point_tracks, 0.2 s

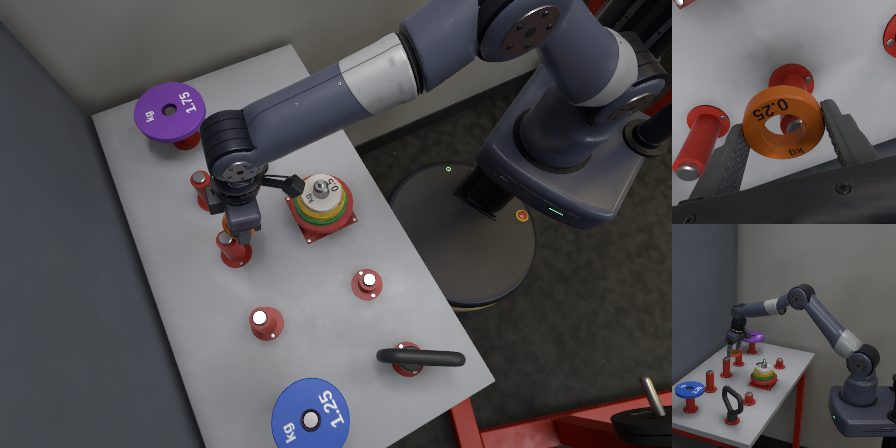R -169 -5 662, -20 40 89, 31 89 -33, 60. Base. Camera 1558, 3 -36 -93
0: (235.8, 186.7, 0.554)
1: (233.4, 200.3, 0.675)
2: (243.8, 240.8, 0.648)
base: (0.000, 0.000, 0.000)

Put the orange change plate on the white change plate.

0: (265.0, 169.1, 0.554)
1: (258.5, 188.1, 0.673)
2: (267.7, 222.8, 0.650)
